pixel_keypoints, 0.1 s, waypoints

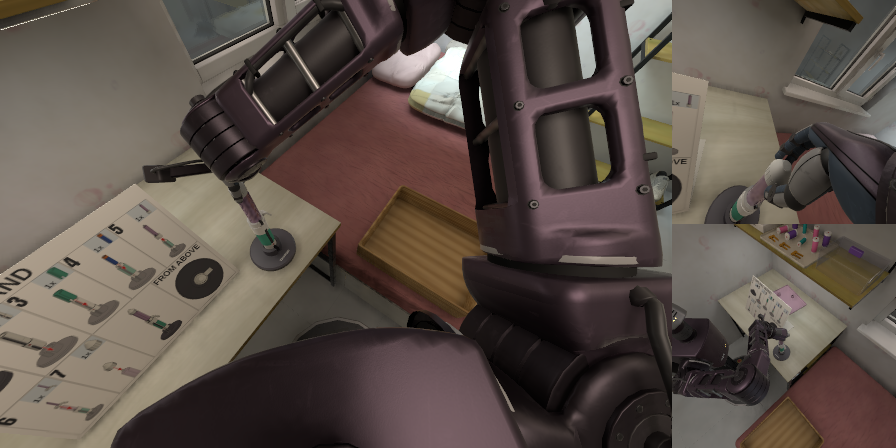R -180 -66 408, -20 54 82, -29 -83 48, 30, tips 12 16 105, 20 59 106, 5 59 105, -8 35 48, -18 35 42. Base. Camera 1359, 0 -50 -87

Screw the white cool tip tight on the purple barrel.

R386354507405462496396427503t500495500i500507500m500507500r500500501l500499503 B500500500
